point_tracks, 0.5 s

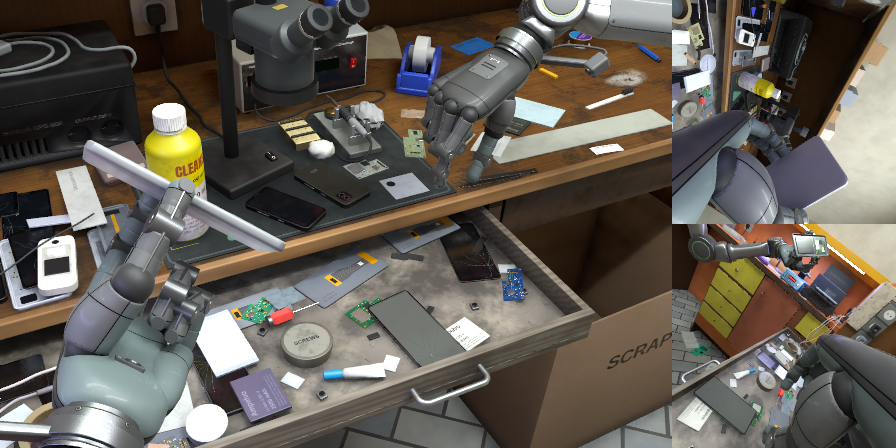R 160 -66 996, -21 86 46, -74 17 -65, 32, tips 18 21 148, 18 90 150, 7 52 88, -11 48 78, -26 47 71. L -120 -13 546, 41 -90 17, 32 -3 -95, 67, tips 18 -14 148, 28 -99 149, 8 -99 149, -12 -51 67, -26 -50 61. Camera 749, 2 -80 -60
0: (484.9, 86.5, 0.940)
1: (469.3, 170.5, 1.013)
2: (444.1, 175.4, 0.979)
3: (0.018, 0.021, 0.148)
4: (0.018, 0.090, 0.150)
5: (0.007, 0.052, 0.088)
6: (-0.011, 0.048, 0.078)
7: (-0.026, 0.047, 0.071)
10: (89.9, 359.1, 0.525)
11: (175.3, 200.8, 0.504)
12: (161.4, 207.4, 0.587)
13: (0.018, -0.014, 0.148)
14: (0.028, -0.099, 0.149)
15: (0.008, -0.099, 0.149)
16: (-0.012, -0.051, 0.067)
17: (-0.026, -0.050, 0.061)

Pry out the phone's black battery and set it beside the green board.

0: (490.1, 76.3, 0.844)
1: (457.5, 174.8, 0.898)
2: (443.0, 176.3, 0.861)
3: (0.018, 0.026, 0.148)
4: (0.018, 0.085, 0.150)
6: (-0.011, 0.048, 0.079)
7: (-0.025, 0.047, 0.070)
10: (90.4, 358.7, 0.526)
11: (174.1, 200.9, 0.511)
12: (162.6, 206.4, 0.580)
13: (0.022, -0.058, 0.137)
14: (0.026, -0.076, 0.146)
15: (0.007, -0.076, 0.143)
16: (-0.012, -0.051, 0.066)
